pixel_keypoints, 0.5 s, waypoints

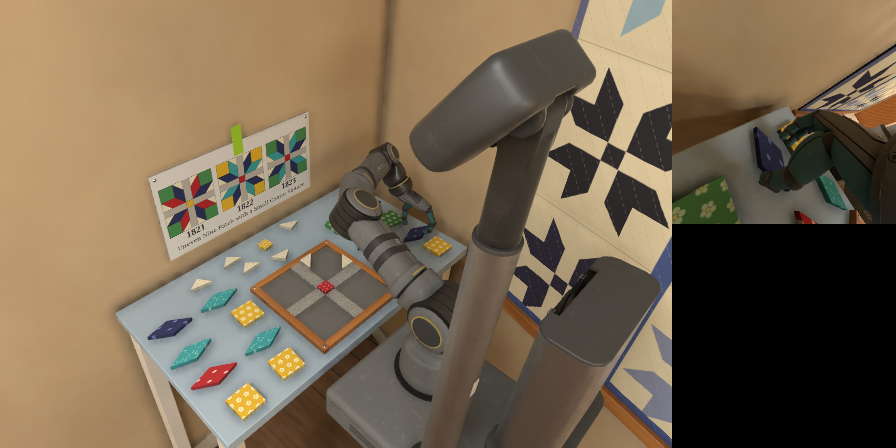R 219 3 1341, -1 78 62, 88 30 -36, 50, tips 13 8 104, 18 71 105, 3 71 105. Base. Camera 1691, 1 -78 -63

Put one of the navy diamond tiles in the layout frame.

R584455508569502506590513509t500503501i500497501m500498500 B500500500
